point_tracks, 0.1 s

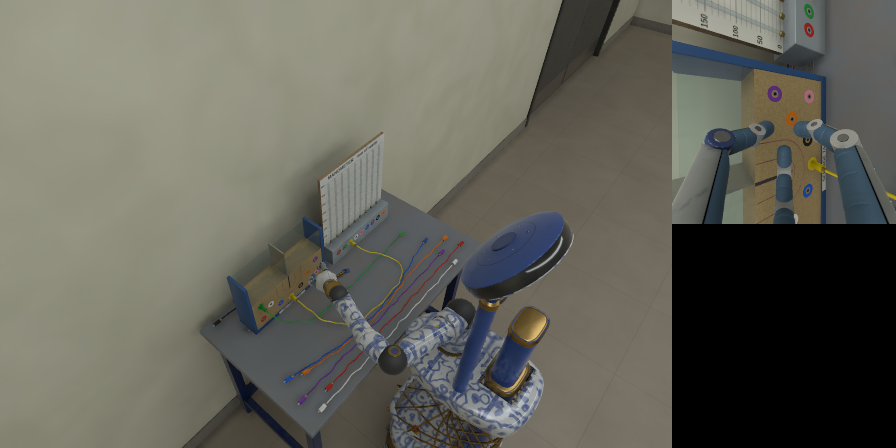R -71 205 1994, -32 -23 92, -6 97 22, 27, tips 0 -22 147, 18 11 147, -19 11 147. Base. Camera 1768, -3 -69 -72
0: (326.7, 282.2, 1.883)
1: (318.1, 267.0, 1.989)
2: (317.6, 277.7, 1.999)
3: (0.000, -0.022, 0.147)
4: (0.018, 0.011, 0.147)
5: (-0.019, 0.011, 0.147)
base: (0.000, 0.000, 0.000)

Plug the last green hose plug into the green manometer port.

0: (335.0, 272.0, 1.912)
1: (329.7, 257.8, 2.022)
2: (328.3, 268.4, 2.031)
